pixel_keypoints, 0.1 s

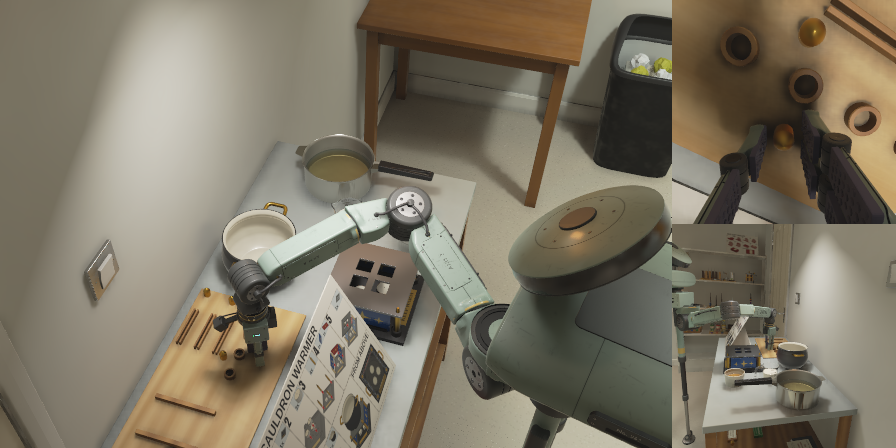R -173 286 1772, 1 70 72, -20 -70 68, 29. Base. Camera 1506, -1 -69 -72

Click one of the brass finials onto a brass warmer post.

R418642501423696506422684495 B500500500
